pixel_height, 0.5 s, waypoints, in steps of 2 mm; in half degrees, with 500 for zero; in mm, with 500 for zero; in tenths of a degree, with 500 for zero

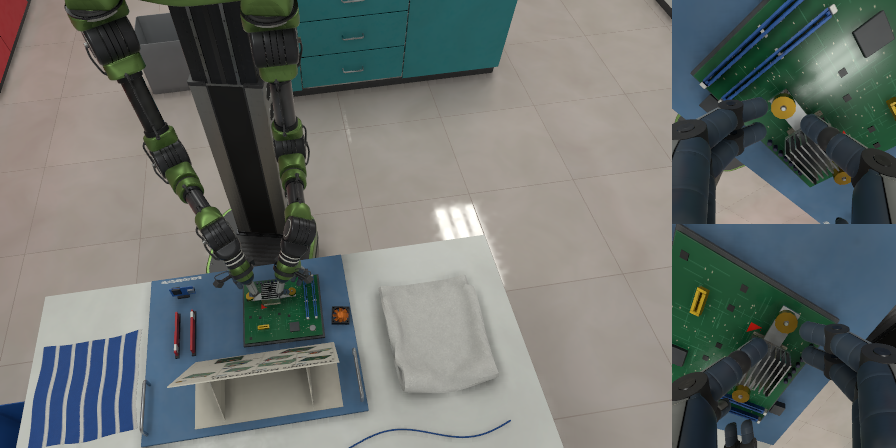R -308 1377 699, -1 100 0, -67 0 75, 27, tips 0 -22 146, 12 21 146, -12 22 147. L -176 1395 714, -1 100 0, -59 0 -80, 27, tips 0 22 145, 12 -21 146, -12 -22 146. Base. Camera 2247, -2 83 56, 100 3 0

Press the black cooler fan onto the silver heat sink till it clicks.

R241289436497494502501t500500500i500500500m500499500 L290284430500500500507t500505500i500495500m500495500 B500500500
